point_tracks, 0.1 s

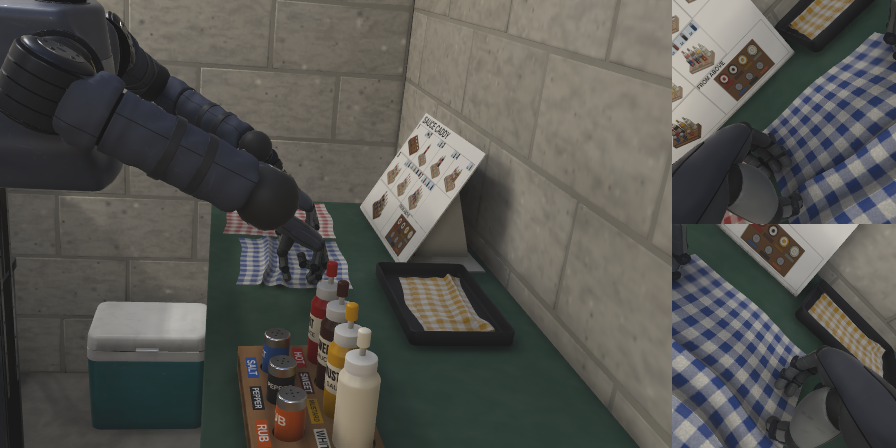R -74 103 1484, -13 94 32, 96 4 27, 30, tips 15 25 124, 24 70 125, 6 70 125, -9 40 66, -21 39 60. L -97 32 1681, -13 94 32, -99 -11 -7, 32, tips 15 -24 125, 21 -70 125, 4 -71 125, -13 -71 122, -27 -73 109. Base. Camera 605, 9 -94 -33
0: (305.2, 217.9, 1.446)
1: (285.7, 274.4, 1.478)
2: (310.3, 275.0, 1.491)
3: (0.015, 0.025, 0.124)
4: (0.024, 0.070, 0.125)
5: (0.006, 0.070, 0.125)
6: (-0.009, 0.040, 0.066)
7: (-0.021, 0.039, 0.060)
10: (298.0, 186.5, 1.643)
11: (280.4, 235.9, 1.680)
12: (303.1, 238.5, 1.683)
13: (0.015, -0.024, 0.125)
14: (0.021, -0.070, 0.125)
15: (0.004, -0.071, 0.125)
16: (-0.013, -0.071, 0.122)
17: (-0.027, -0.073, 0.109)
base: (0.000, 0.000, 0.000)

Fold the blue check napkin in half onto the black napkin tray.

0: (303.5, 218.3, 1.447)
1: (280.6, 274.6, 1.476)
2: (311.6, 275.5, 1.493)
3: (0.015, 0.017, 0.124)
4: (0.024, 0.080, 0.125)
5: (0.006, 0.078, 0.125)
10: (296.3, 187.9, 1.643)
11: (274.8, 236.7, 1.679)
12: (304.6, 240.3, 1.684)
13: (0.015, -0.016, 0.125)
14: (0.021, -0.084, 0.125)
15: (0.004, -0.083, 0.125)
16: (-0.013, -0.078, 0.122)
17: (-0.027, -0.080, 0.109)
